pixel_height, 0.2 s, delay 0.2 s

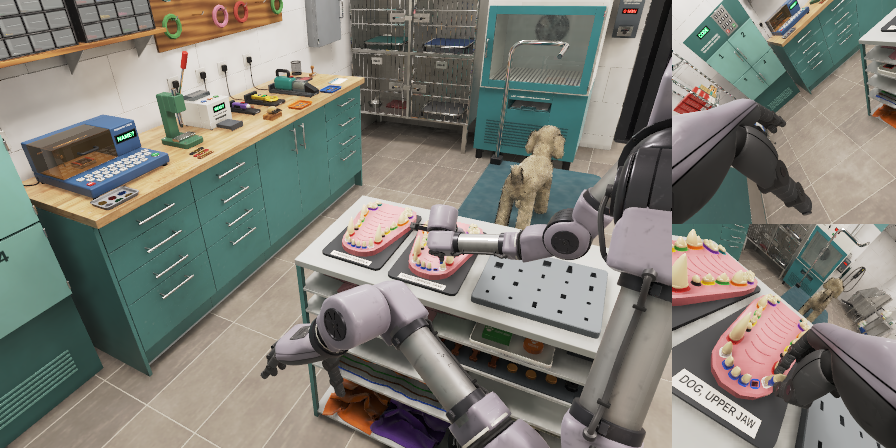R 282 827 1151, 0 100 4, 45 -3 89, 1, tips 14 34 124, 21 55 125, 5 45 63, -12 43 56, -28 40 51. L -75 624 538, 0 100 0, 81 0 -58, 96, tips 15 12 123, 26 -105 124, 5 -106 125, -16 -106 122, -40 -102 103. Base. Camera 922, -3 52 85, 100 5 0

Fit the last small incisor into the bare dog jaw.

R436258074500498501499t504516495i499484493m500500500r500500500l500499501 L311373298500500500500 B500500500
